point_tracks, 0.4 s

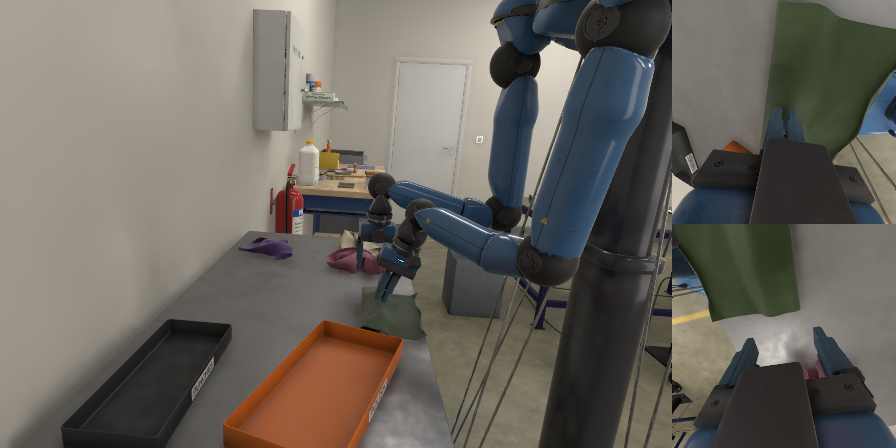R 111 116 1189, -6 97 24, -100 -7 7, 80. L 113 175 1050, -39 88 25, 92 40 2, 8. Base. Camera 469, 5 -97 -24
0: (377.9, 222.9, 1.160)
1: (392.4, 265.7, 1.186)
2: (356.6, 262.8, 1.192)
10: (401.5, 251.7, 1.020)
11: (385.8, 296.0, 1.050)
12: (375.4, 291.5, 1.050)
base: (0.000, 0.000, 0.000)

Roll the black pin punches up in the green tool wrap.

0: (378.0, 222.8, 1.160)
1: (392.5, 265.7, 1.186)
2: (356.7, 262.8, 1.192)
10: (400.8, 253.8, 1.021)
11: (385.3, 298.0, 1.051)
12: (374.6, 293.4, 1.051)
